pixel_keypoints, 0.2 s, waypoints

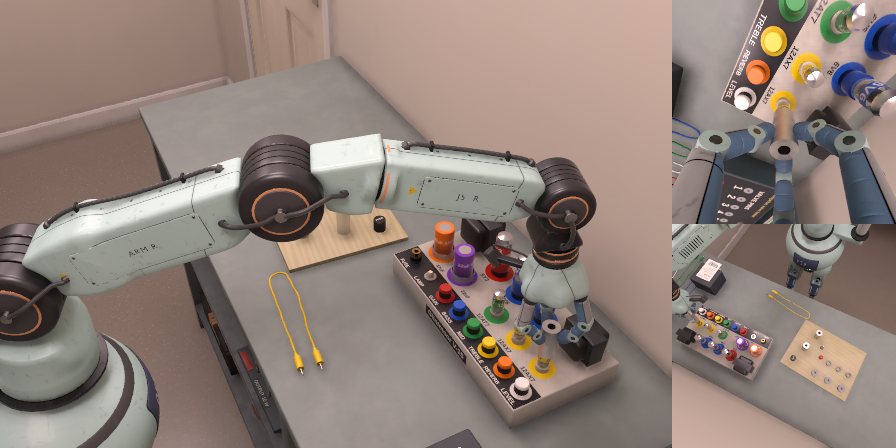R 317 158 1032, 15 77 62, 89 -38 26, 21, tips 0 -19 146, 16 9 146, -16 9 146. Base. Camera 951, -4 -75 -66

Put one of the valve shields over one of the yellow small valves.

R712586515702677516717666512t500510496i488493494m512493494
